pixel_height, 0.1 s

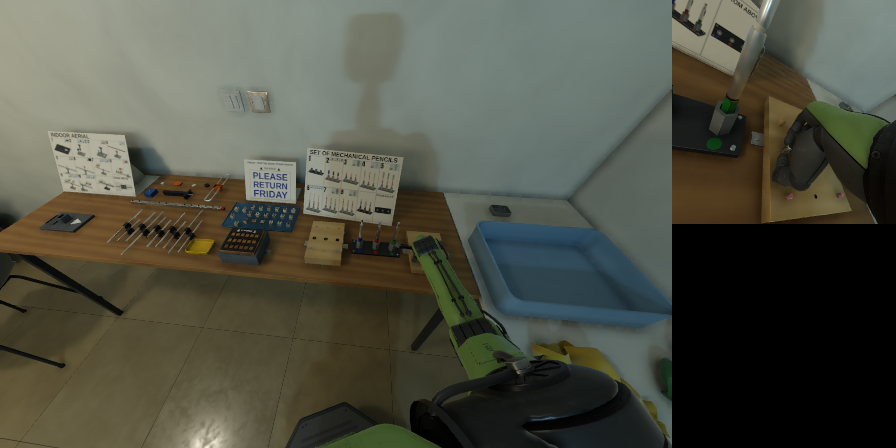R 318 717 539, 5 99 9, 47 -10 88, 9, tips 18 30 106, 18 64 108, 7 43 74, -10 40 66. Base. Head -17 45. Camera 737, 0 71 70, 100 0 0

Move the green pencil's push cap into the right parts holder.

R415253023500500500501t500500500i500501500m500500500r500500500 B500500500
